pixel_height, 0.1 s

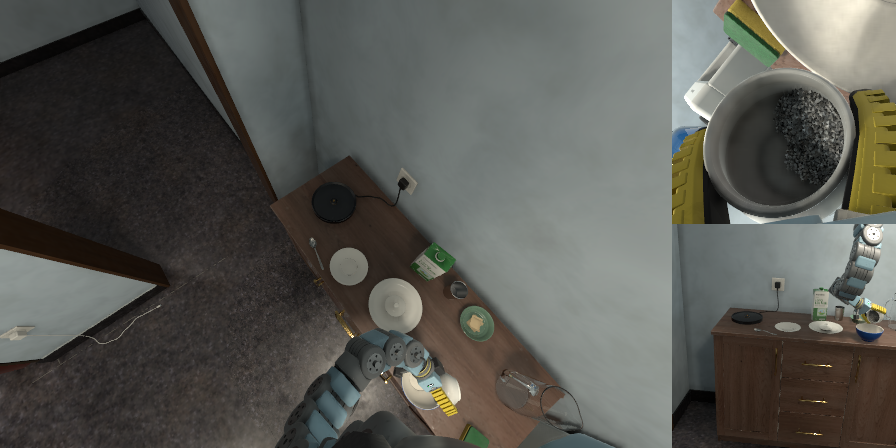R 328 913 -184, 63 53 -57, 4 71 71, 84. Base. Camera 1040, 0 93 36, 100 0 0

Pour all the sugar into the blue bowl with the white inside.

R444391125509507493490 B500500500
